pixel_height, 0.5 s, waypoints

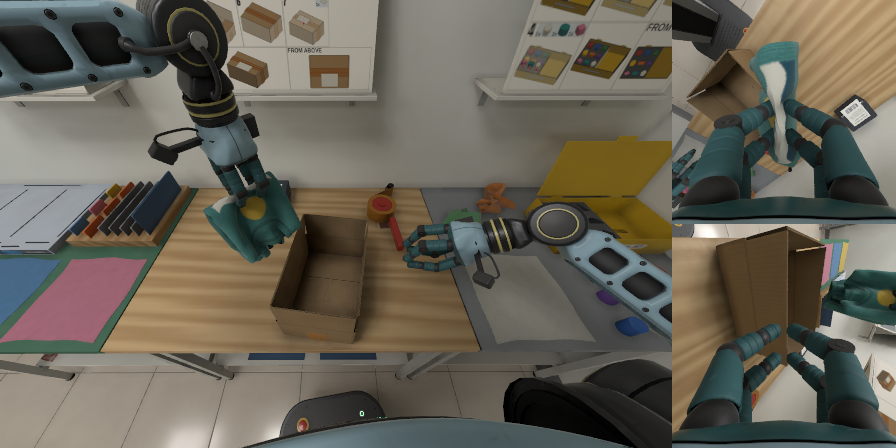R 157 391 261, -81 57 14, -57 -82 10, 5, tips 19 -10 131, 19 11 131, -19 11 131, -19 -10 131. L -160 266 309, -1 100 3, -67 -3 74, 1, tips 19 6 131, 19 -11 132, -19 -12 132, -19 7 131. Base. Head -9 49. Camera 643, 0 75 66, 100 0 0

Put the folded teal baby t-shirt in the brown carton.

R411252252500500500499i500500500m500500500r500500500 L295206377496574505499t499473483i500541470m500539472r500463472 B500500500
